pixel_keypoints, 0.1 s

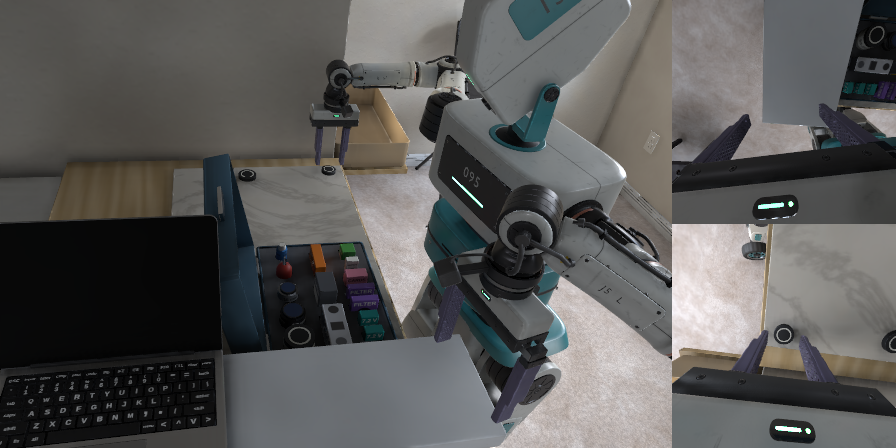R -19 -185 1618, -10 79 61, -98 4 -21, 58. L 184 199 764, -10 79 61, -40 -59 70, 128. Base. Camera 1749, 10 -79 -61

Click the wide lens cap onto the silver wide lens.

R497348501506404501479404501 L657625500 B500500500
